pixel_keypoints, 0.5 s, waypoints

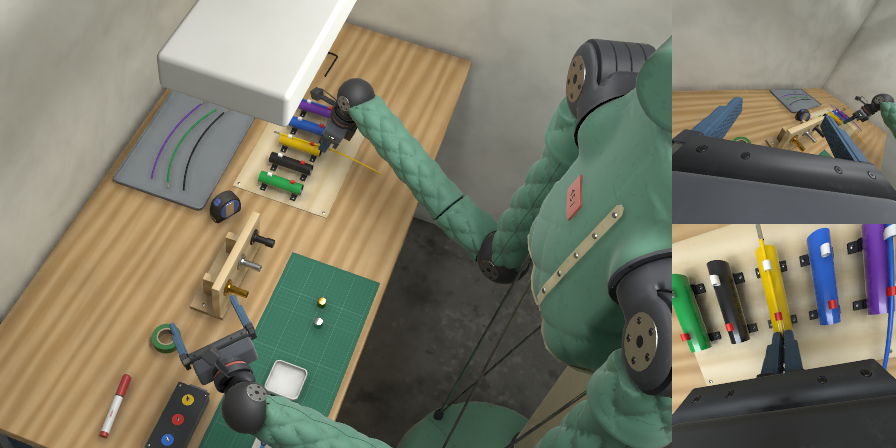R -29 -199 2051, -36 46 81, 34 -75 57, 4. L -244 173 1512, -44 -68 58, 89 -41 20, 110. Base. Camera 1597, 9 -58 -81

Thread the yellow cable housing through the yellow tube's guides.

R505342499484393495491371504 L393712499402614499338659499 B500500500
